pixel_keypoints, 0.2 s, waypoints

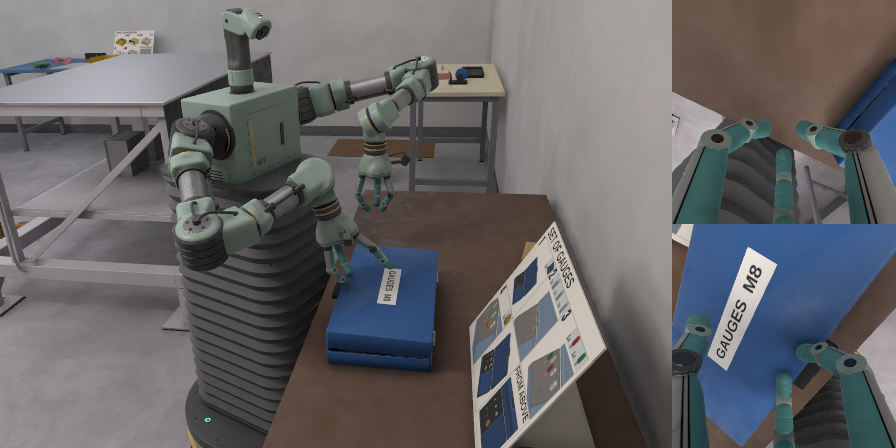R 37 112 1307, 34 88 33, -92 24 30, 74, tips 0 -88 144, 20 12 147, -20 12 147. L 109 -53 1587, 3 91 40, 76 24 -60, 31, tips 0 23 147, 20 -12 146, -20 -12 147. Base. Camera 735, -4 -91 -40

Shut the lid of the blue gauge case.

R499513504536575505500588503i500500500m500500500 L538408500547473498529466501i500500501m500500500 B500500500
